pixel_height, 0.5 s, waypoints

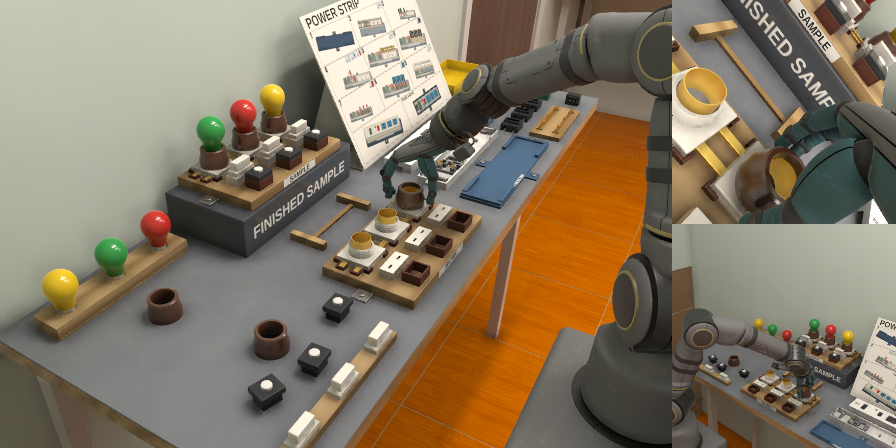R 122 529 904, 2 100 0, -91 2 42, 56, tips 13 5 105, 20 73 106, 5 73 106. Base. Camera 578, 0 54 84, 100 0 0

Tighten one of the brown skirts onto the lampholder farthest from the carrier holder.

R409193050499356502499t500500500i500500500m500499500 B500500500
